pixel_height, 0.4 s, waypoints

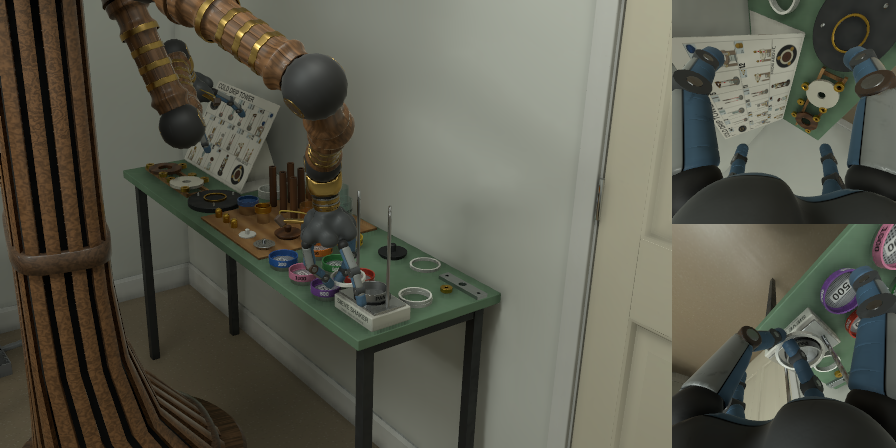R -3 852 1775, 8 100 5, 85 -10 52, 0, tips 0 -9 178, 116 0 177, 0 10 178, -115 0 177. L -390 705 2575, 19 82 54, 11 53 -84, 195, tips 0 110 179, 110 0 179, 0 -110 179, -110 0 179. Base. Camera 951, 0 37 93, 100 0 0

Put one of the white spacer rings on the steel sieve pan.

R357282088500492500500t500511494i501500500m501483490r500500500 L205120246500500500500 B500500500
